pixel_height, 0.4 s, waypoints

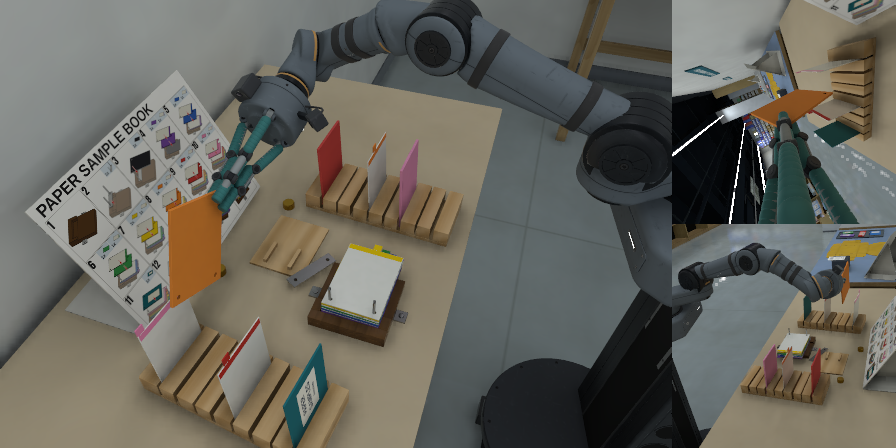R -170 545 585, -44 27 -86, -27 87 41, 10. Base. Camera 832, 0 72 70, 100 0 0

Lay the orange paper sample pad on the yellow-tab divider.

R266178293463522482490 B500500500
